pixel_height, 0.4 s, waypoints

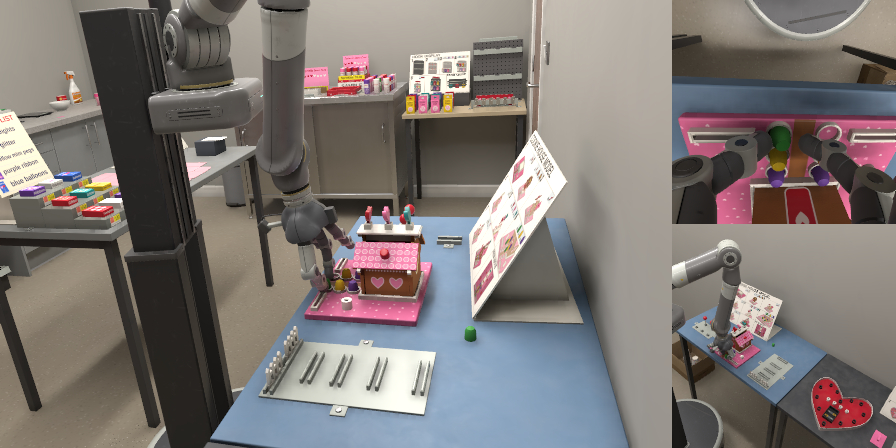R -67 503 1055, 20 98 4, 25 -9 96, 26, tips 0 -24 174, 30 123 159, 0 25 178, -30 121 161. Base. Camera 546, -3 34 94, 100 9 0

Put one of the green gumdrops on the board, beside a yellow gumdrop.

R324276045500500500512t500488503i500502498m500500500r500504496 B500500500
